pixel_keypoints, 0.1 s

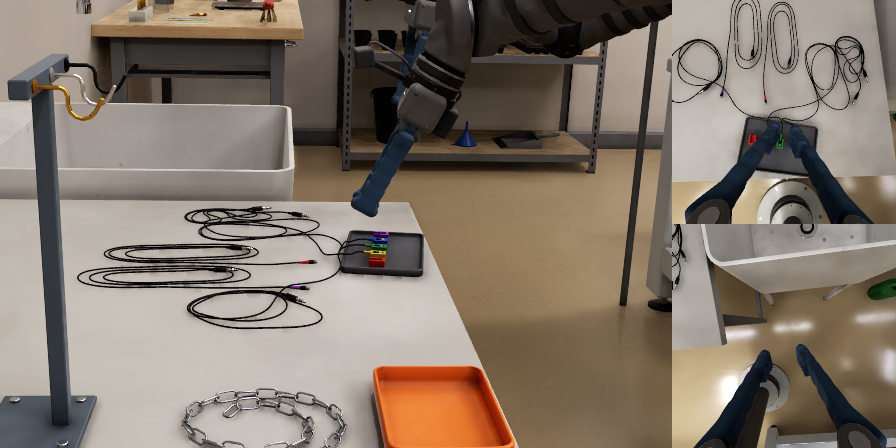R 114 -204 1658, -20 94 27, -11 -29 95, 39. L 39 -30 1268, -47 83 30, 9 -29 95, 14. Camera 1231, 2 -96 -29

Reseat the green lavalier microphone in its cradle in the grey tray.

R584204500573320488563305511 L597282493558404508556425478
